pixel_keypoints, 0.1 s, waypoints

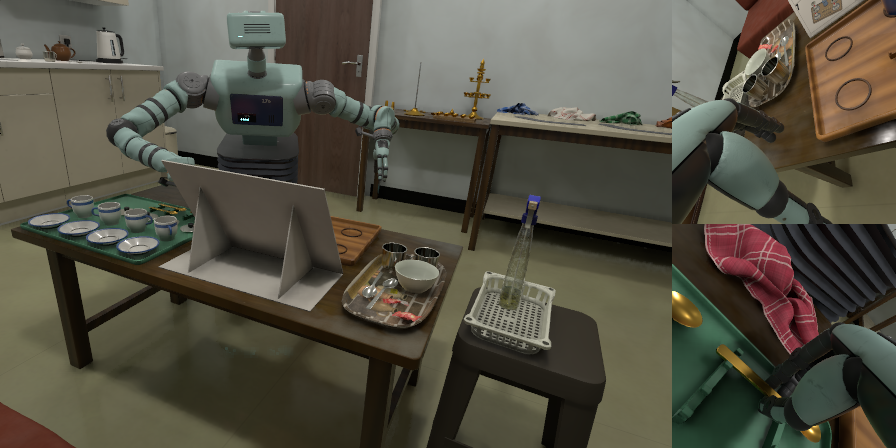R -426 -34 1340, -4 91 41, 41 -36 84, 6, tips 13 27 104, 18 45 106, 3 46 105. L 144 -168 1383, -6 93 36, -11 -37 92, 81, tips 13 11 103, 18 -89 104, 3 -89 105. Base. Camera 497, 6 -93 -36

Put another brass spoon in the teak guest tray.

R369417492371472495374469489t501503499i500497499m500500500 L545371501538419500544430500t500499500i500501500m500500500 B500500500
